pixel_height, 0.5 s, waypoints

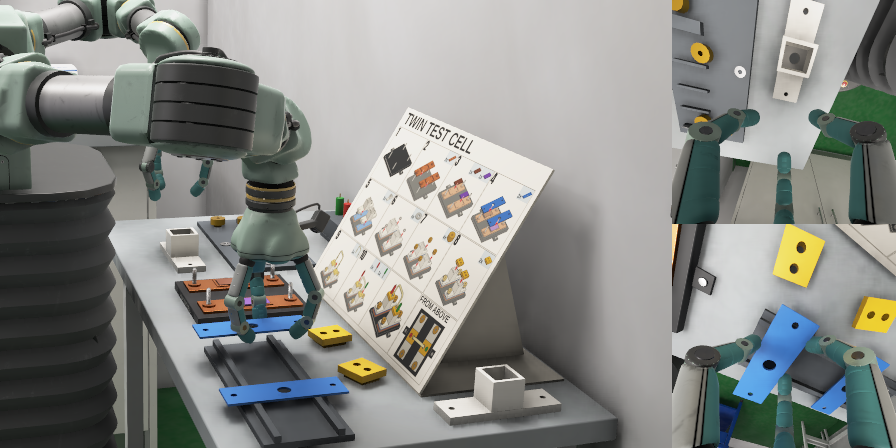R -64 487 1293, 1 100 0, 33 0 -94, 55, tips 0 -37 147, 29 18 146, -30 18 146. L -252 436 1771, 0 100 0, -46 1 -89, 64, tips 0 40 147, 34 -20 147, -34 -20 147. Base. Camera 535, 1 27 96, 100 -4 0

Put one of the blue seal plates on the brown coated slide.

R258276073500500500485t500508498i497494499m502493499 L170186099500500500501t500500500i500500500m500500500 B500500500
